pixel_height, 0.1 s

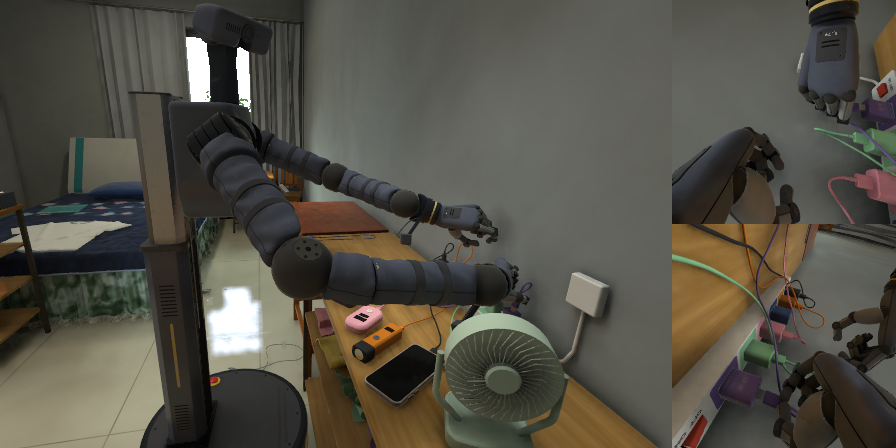R 411 339 654, 90 41 17, -16 -5 99, 0, tips 16 38 107, 20 52 109, 6 45 62, -10 43 56, -22 42 51. L 379 267 785, 75 64 17, -55 46 70, 10, tips 17 -30 106, 17 -65 108, 6 -44 74, -10 -40 66, -21 -39 60. Base. Camera 442, 1 28 96, 100 -3 0

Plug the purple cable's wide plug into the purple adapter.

R518296101500500500500t503511493i502489492m500500500r500500500l501499500 L484243175500500500501t500501501i500500500m500500500r500500500l500500500 B500500500
